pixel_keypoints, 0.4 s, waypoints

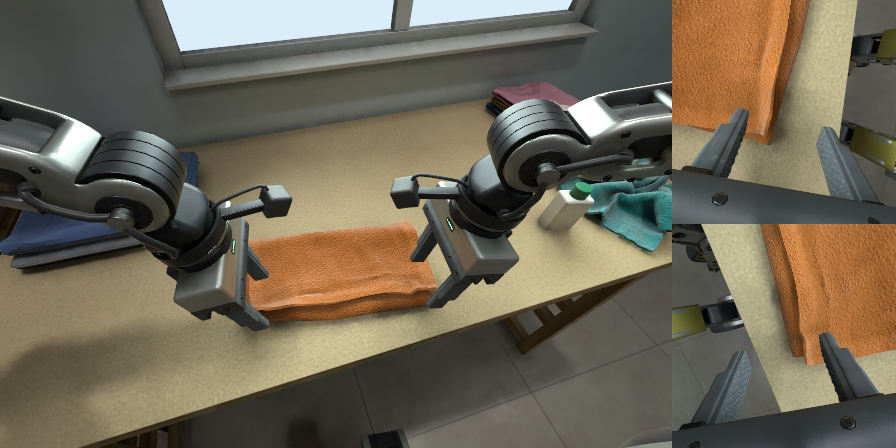R 124 70 412, -20 65 73, -15 -76 64, 60. L -100 93 395, 25 60 76, 14 75 -64, 61. Base. Head -8 50. Camera 460, 0 -64 -77

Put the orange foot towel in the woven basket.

R612522581579633587562548574 L403555593442657599440568582 B500500500 E502495
